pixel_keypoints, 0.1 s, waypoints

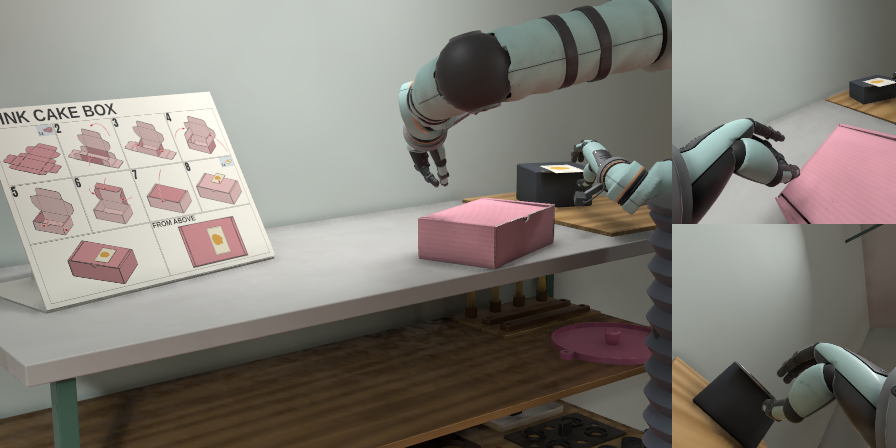R 460 -102 1960, -14 29 95, -10 -95 28, 34, tips 13 16 104, 17 62 105, 3 63 105. L 165 -74 1653, 41 75 52, 50 29 -82, 21, tips 13 -30 105, 18 -87 105, 4 -41 105. Base. Camera 385, -2 -98 -20

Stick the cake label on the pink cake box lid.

R765384500743436501738400500t500500500i500500500m500500500 L574340500608434502595426498t501493499i500502501m500501499 B500499500
